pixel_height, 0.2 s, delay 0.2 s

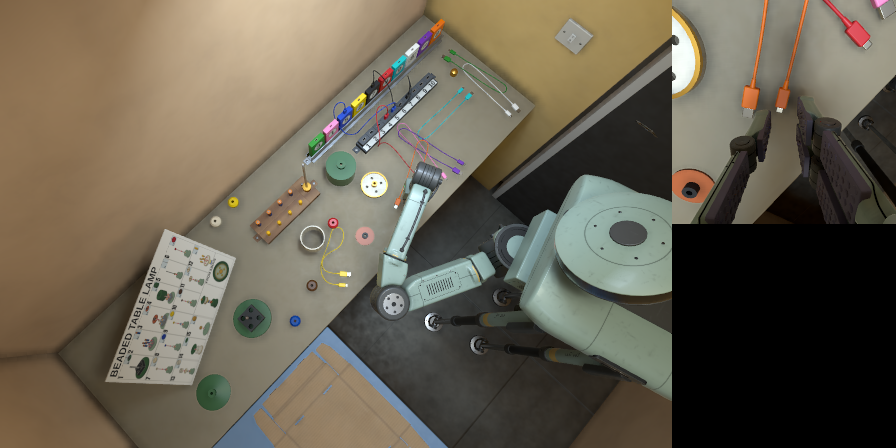R 269 1378 402, 1 100 0, 99 -1 -16, 23. Base. Camera 1440, 1 97 23, 100 -1 0

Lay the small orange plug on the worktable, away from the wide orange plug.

R408201024500503500500 B500500500
